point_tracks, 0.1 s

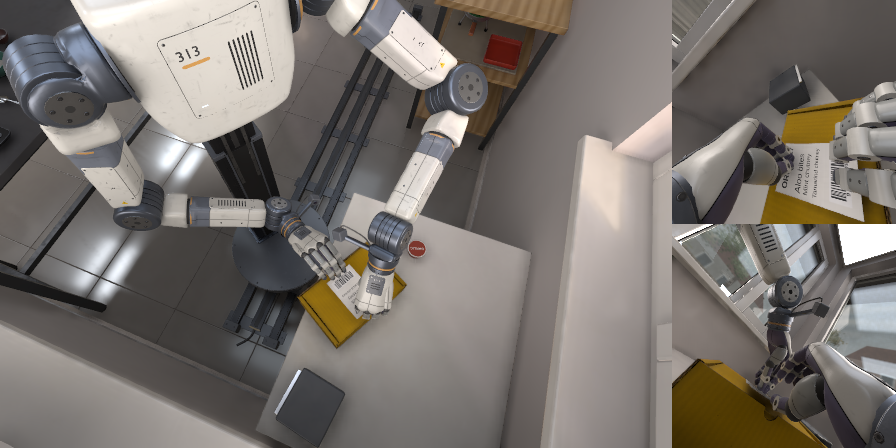R 3 110 837, 58 81 11, 33 -11 -94, 24, tips 15 27 125, 21 66 125, 4 67 126, -12 67 122, -28 68 109. L 65 190 822, -1 44 90, 26 -87 43, 0, tips 16 -43 124, 22 -52 126, 4 -50 125, -13 -50 122, -28 -53 109. Base. Camera 923, 0 -41 -91
0: (307.2, 228.5, 0.824)
1: (333.3, 267.8, 0.858)
2: (339.2, 268.0, 0.816)
3: (0.015, 0.027, 0.125)
4: (0.021, 0.066, 0.125)
5: (0.004, 0.067, 0.126)
6: (-0.012, 0.067, 0.122)
7: (-0.028, 0.068, 0.109)
10: (367.2, 288.7, 0.715)
11: (363.2, 298.0, 0.827)
12: (361.3, 306.0, 0.818)
13: (0.016, -0.043, 0.124)
14: (0.022, -0.052, 0.126)
15: (0.004, -0.050, 0.125)
16: (-0.013, -0.050, 0.122)
17: (-0.028, -0.053, 0.109)
base: (0.000, 0.000, 0.000)

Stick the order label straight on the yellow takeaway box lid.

0: (307.9, 229.0, 0.824)
1: (333.9, 268.3, 0.858)
2: (339.8, 268.5, 0.817)
3: (0.014, 0.027, 0.124)
4: (0.021, 0.067, 0.125)
10: (367.9, 289.3, 0.720)
11: (363.9, 298.2, 0.833)
12: (362.1, 306.2, 0.824)
13: (0.016, -0.050, 0.121)
14: (0.021, -0.046, 0.123)
15: (0.004, -0.048, 0.124)
